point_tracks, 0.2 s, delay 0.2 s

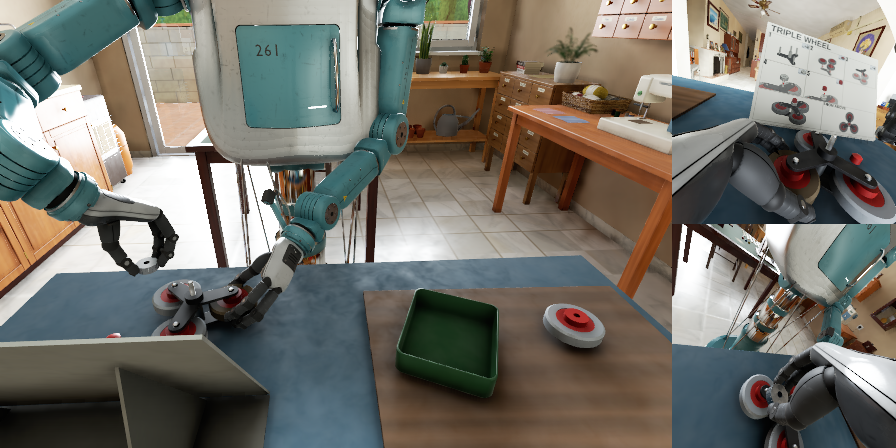R -299 59 566, 1 88 48, 68 -36 64, 23, tips 14 28 124, 24 66 125, 6 66 126. L -171 131 614, -79 60 10, -25 -47 85, 73, tips 15 1 125, 24 -86 126, 6 -88 125. Base. Camera 437, -1 -88 -48
0: (122.1, 190.3, 0.508)
1: (130.1, 266.7, 0.553)
2: (157.8, 255.1, 0.580)
3: (0.014, 0.028, 0.124)
4: (0.024, 0.066, 0.125)
5: (0.006, 0.066, 0.126)
10: (289.2, 258.2, 0.602)
11: (233.7, 283.6, 0.653)
12: (234.7, 319.1, 0.574)
13: (0.015, 0.001, 0.125)
14: (0.024, -0.086, 0.126)
15: (0.006, -0.088, 0.125)
base: (0.000, 0.000, 0.000)

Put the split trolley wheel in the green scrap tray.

0: (92.0, 204.3, 0.533)
1: (106.9, 273.2, 0.585)
2: (126.2, 267.8, 0.597)
3: (0.015, 0.040, 0.121)
4: (0.023, 0.060, 0.124)
5: (0.006, 0.058, 0.123)
10: (289.2, 258.2, 0.602)
11: (233.8, 286.1, 0.647)
12: (234.6, 316.0, 0.581)
13: (0.016, -0.026, 0.126)
14: (0.023, -0.073, 0.125)
15: (0.006, -0.075, 0.124)
